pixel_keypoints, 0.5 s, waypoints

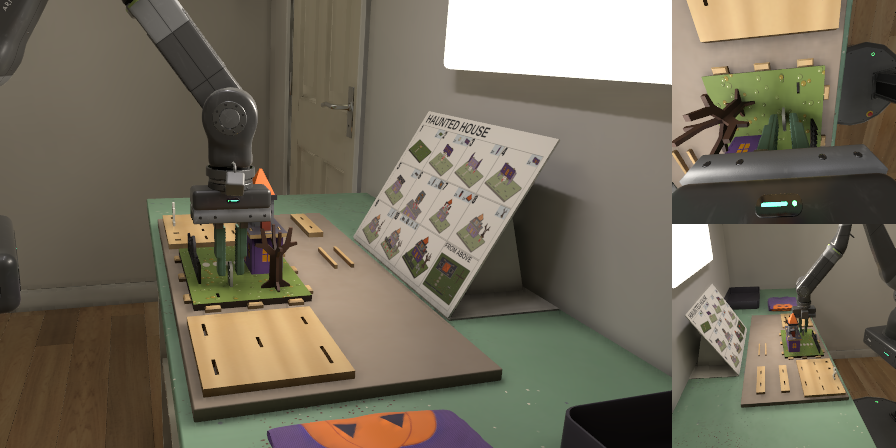R -158 63 935, -5 96 26, -95 4 -31, 16. Base. Camera 366, 4 -96 -26

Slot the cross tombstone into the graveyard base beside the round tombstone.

R393410494
